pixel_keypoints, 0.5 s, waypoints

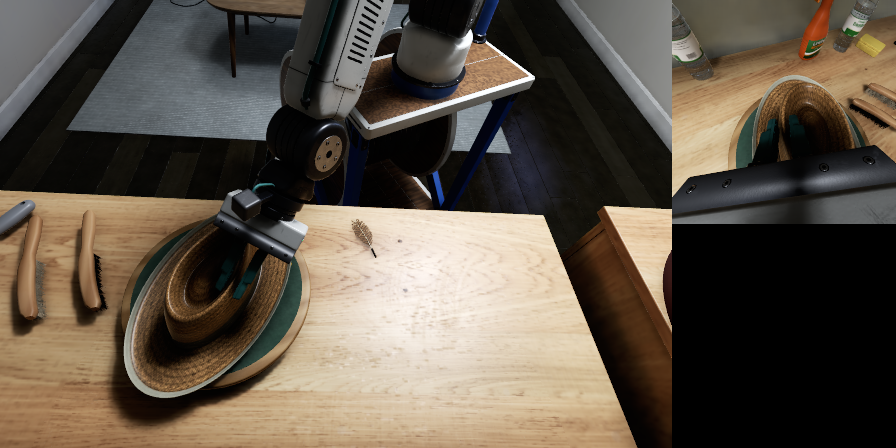R -145 85 485, -48 86 18, -87 -48 -9, 16. Camera 599, 6 -57 -82

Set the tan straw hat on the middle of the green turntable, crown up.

R435482508419608511373573505
